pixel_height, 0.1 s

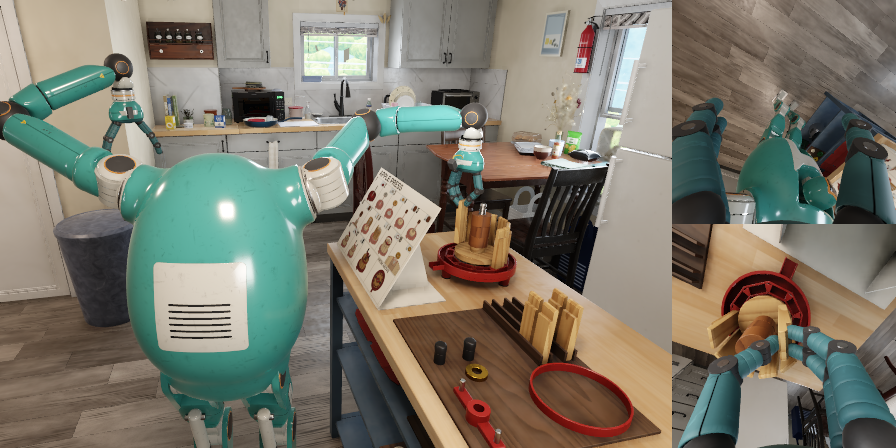R 365 382 1174, 0 100 0, -67 0 74, 4, tips 0 -11 144, 12 10 146, -12 10 146. L -591 267 1255, 0 100 0, 76 0 65, 126, tips 0 75 145, 12 -74 147, -12 -74 147. Base. Camera 605, 0 36 93, 100 -1 0

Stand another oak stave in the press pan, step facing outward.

R462196225500510501496t500526485i500479489m500480490 L132152338 B500500500
